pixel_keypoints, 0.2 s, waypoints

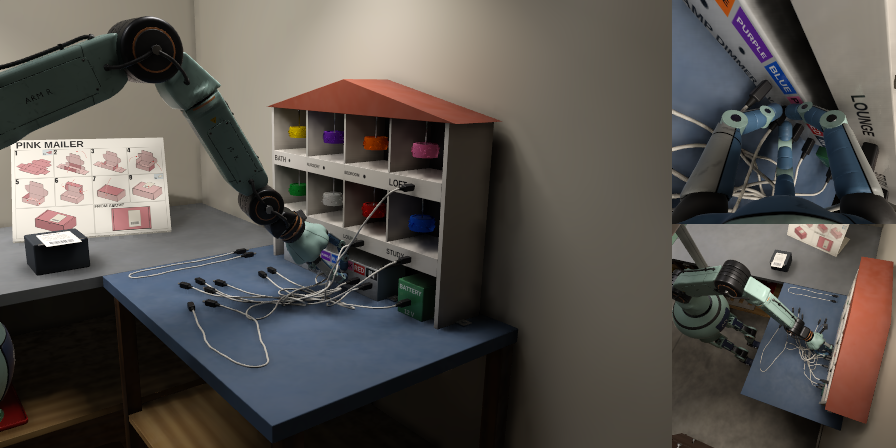R 7 100 1283, 61 56 56, 76 -21 -62, 11, tips 0 -11 146, 9 5 145, -16 11 147. Base. Camera 454, 1 -97 -24

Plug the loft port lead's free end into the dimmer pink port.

R464529495493571502510565493t500490500i511506502m496502500
